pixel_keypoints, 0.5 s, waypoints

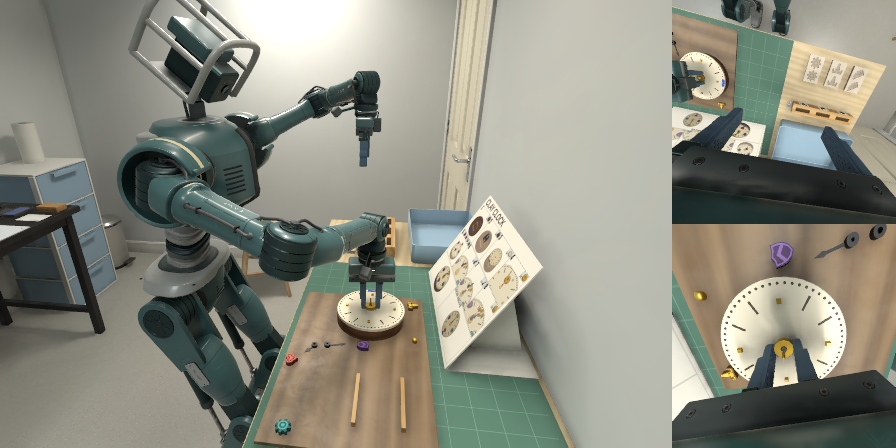R 88 199 972, 1 92 39, -100 0 3, 25. L 85 -197 1141, 0 92 38, 13 -38 91, 110. Base. Camera 1420, -1 -92 -39

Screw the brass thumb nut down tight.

R534553500545616500522616500 L528338500 B500500500
